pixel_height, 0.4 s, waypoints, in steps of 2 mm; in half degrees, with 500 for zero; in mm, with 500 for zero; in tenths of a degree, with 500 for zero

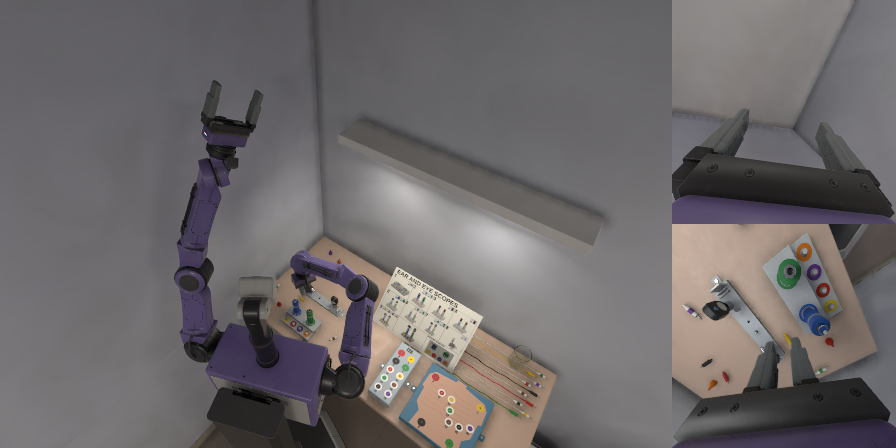R -147 1427 938, 0 100 0, -88 0 -47, 22. L -222 418 794, 40 -87 27, 70 48 53, 94. Base. Camera 1577, -1 73 68, 100 1 0

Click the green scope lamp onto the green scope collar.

R317289040500484500500 L236092580500500500500 B500500500
